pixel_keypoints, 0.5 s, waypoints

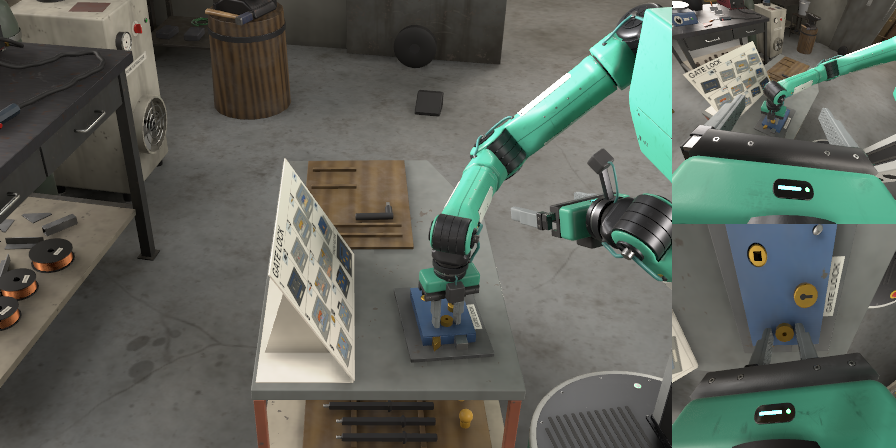R 224 193 1680, 2 83 55, 97 -14 18, 34. L 336 -27 1296, -39 -16 91, 91 -20 36, 110. Base. Camera 1152, -1 -83 -56

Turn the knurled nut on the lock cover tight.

R612570500598647495619633505 L763490500 B500500500
